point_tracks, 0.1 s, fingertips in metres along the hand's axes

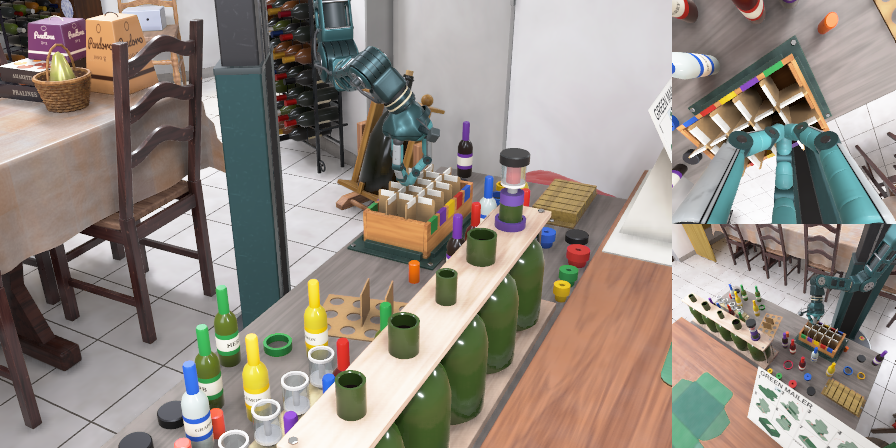R 146 -95 1529, 4 90 44, -100 2 4, 0, tips 0 -6 153, 6 3 152, -5 3 152. Base. Camera 751, -4 -90 -44
0: (406.2, 121.1, 1.475)
1: (410.8, 176.8, 1.528)
2: (401.0, 177.0, 1.529)
3 thumb: (0.000, -0.006, 0.153)
4 index: (0.006, 0.003, 0.152)
5 middle: (-0.005, 0.003, 0.152)
base: (0.000, 0.000, 0.000)

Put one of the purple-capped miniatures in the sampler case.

0: (406.2, 119.6, 1.474)
1: (414.9, 175.2, 1.527)
2: (396.9, 175.7, 1.528)
3 thumb: (0.000, 0.009, 0.142)
4 index: (-0.013, -0.008, 0.138)
5 middle: (0.014, -0.008, 0.137)
